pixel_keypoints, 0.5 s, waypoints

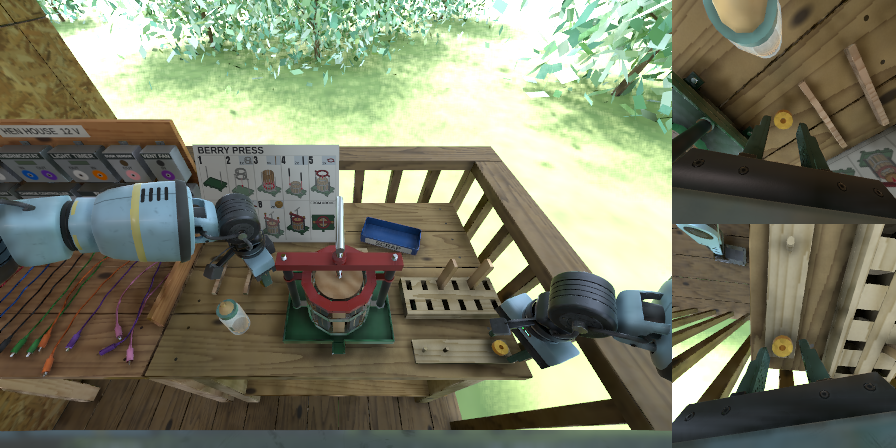R 357 254 508, -1 66 75, -32 -71 63, 42. L -182 126 594, -1 65 76, -64 -59 50, 37. Base. Head 0 48. Camera 589, 0 -67 -75

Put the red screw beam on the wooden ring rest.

R723631409693691423668644429 L411429196426486269428523229 B500500500
